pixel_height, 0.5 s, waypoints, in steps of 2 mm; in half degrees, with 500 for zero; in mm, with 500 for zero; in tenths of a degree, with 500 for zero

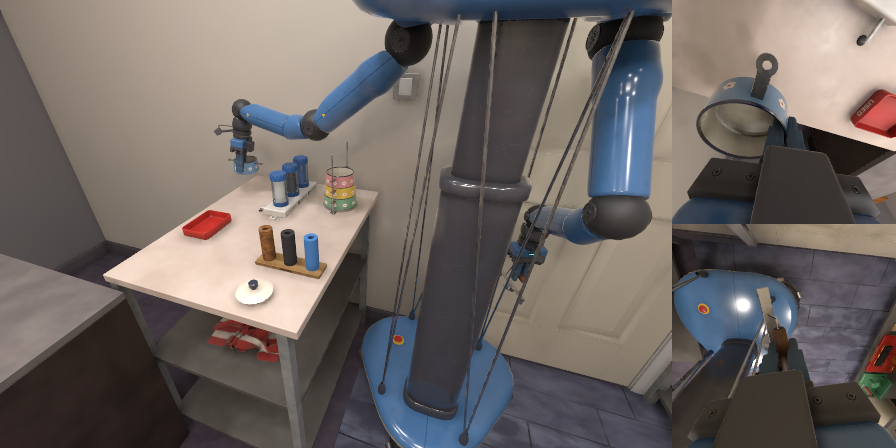R 596 677 801, 0 100 0, 100 0 -8, 14. L -382 431 1177, -18 98 -3, -15 -6 -99, 7. Base. Camera 1333, -1 51 86, 100 1 0

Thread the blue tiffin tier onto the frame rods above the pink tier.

R517275328500500500486 L226161471500500500493 B500500500
